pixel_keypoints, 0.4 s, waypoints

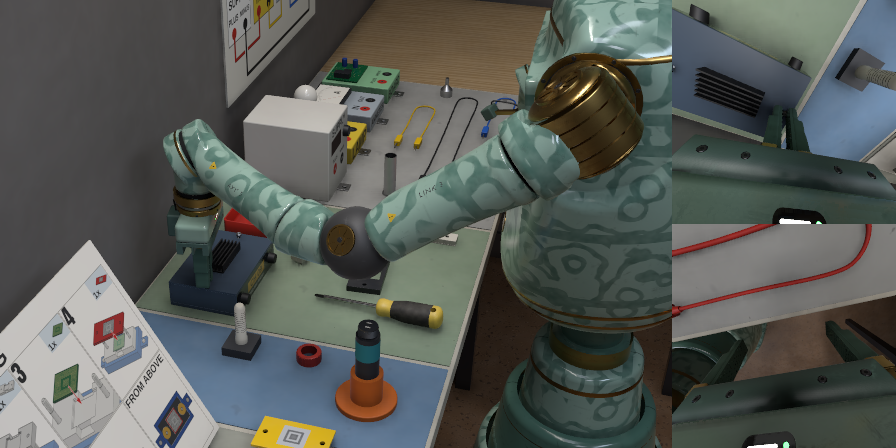R 356 -72 1855, -1 85 52, 27 -50 82, 110. L -198 79 1480, -1 86 52, -9 51 -85, 8. Base. Camera 900, 1 -85 -52

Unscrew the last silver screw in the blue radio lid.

R694356500 L363475500373580505364573496 B499501500
